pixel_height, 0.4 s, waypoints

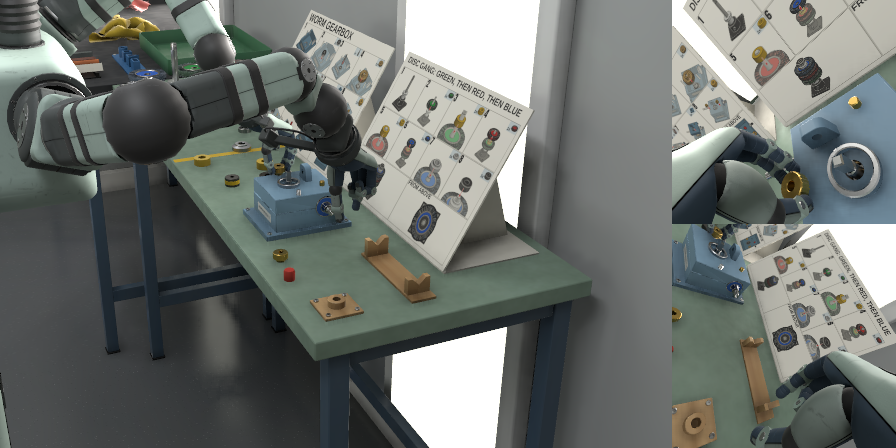R 21 524 1197, 0 100 0, 52 0 86, 20, tips 13 16 105, 13 62 105, 5 37 62, -9 34 55. L -104 603 1574, 0 100 0, -67 0 -74, 19, tips 13 -23 104, 20 -54 105, 5 -55 105, -8 -34 51. Base. Camera 695, 0 42 91, 100 -1 0

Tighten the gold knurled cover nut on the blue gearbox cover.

R347207172500500500499t500500500i500500500m500500500r500500499 L277165092500581499485t501488497i499507498m500506497r500500498 B500500500
